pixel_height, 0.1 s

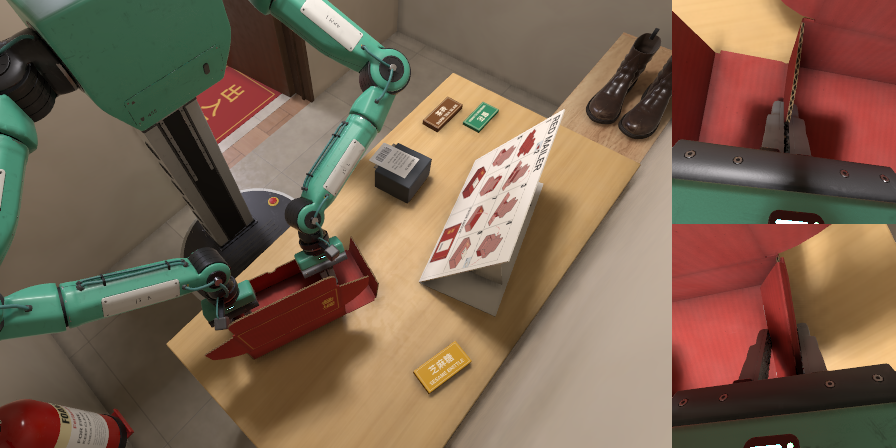R -284 954 290, 15 94 -30, -90 1 -43, 28. L -81 968 387, 24 83 -51, -90 0 -43, 3. Base. Camera 994, -7 86 51, 100 8 0

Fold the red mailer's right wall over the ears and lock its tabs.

R244332033487500495488 L332289021499500500497 B500500500
